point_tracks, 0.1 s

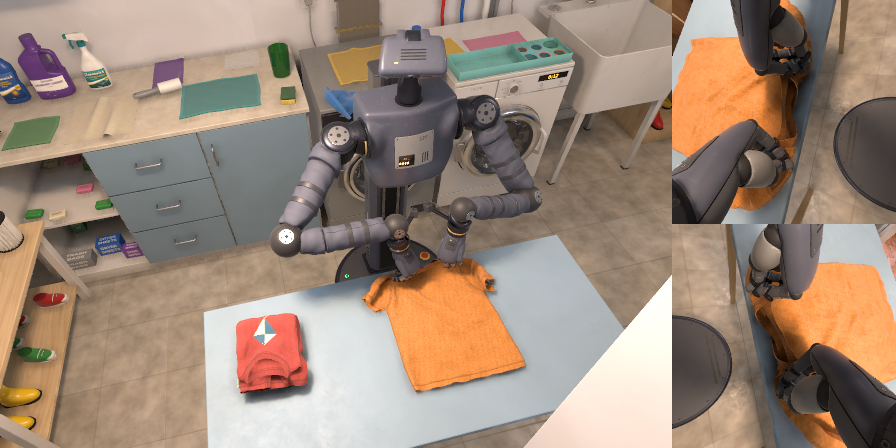R 202 147 1473, -29 42 86, 77 64 -6, 0, tips 13 48 122, 18 54 126, 4 51 125, -12 47 122, -28 49 109. L 363 106 1495, 26 31 91, 41 -89 18, 0, tips 12 -57 118, 19 -48 123, 3 -53 125, -13 -48 122, -28 -50 109. Base. Camera 1237, -6 -66 -75
0: (414.2, 255.2, 1.370)
1: (395.4, 266.8, 1.473)
2: (400.2, 270.8, 1.472)
3: (0.013, 0.048, 0.122)
4: (0.018, 0.054, 0.126)
5: (0.004, 0.051, 0.125)
6: (-0.012, 0.047, 0.122)
7: (-0.028, 0.049, 0.109)
10: (444.6, 245.6, 1.385)
11: (447.2, 252.6, 1.497)
12: (444.9, 258.1, 1.493)
13: (0.012, -0.057, 0.118)
14: (0.019, -0.048, 0.123)
15: (0.003, -0.053, 0.125)
16: (-0.013, -0.048, 0.122)
17: (-0.028, -0.050, 0.109)
base: (0.000, 0.000, 0.000)

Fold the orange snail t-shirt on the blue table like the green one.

0: (412.8, 252.0, 1.380)
1: (393.9, 263.3, 1.484)
2: (398.6, 267.4, 1.483)
3: (0.019, 0.072, 0.110)
4: (0.020, 0.035, 0.118)
5: (0.005, 0.043, 0.121)
10: (442.8, 243.1, 1.394)
11: (445.6, 249.6, 1.506)
12: (443.4, 255.2, 1.503)
13: (0.018, -0.072, 0.110)
14: (0.020, -0.037, 0.118)
15: (0.005, -0.045, 0.122)
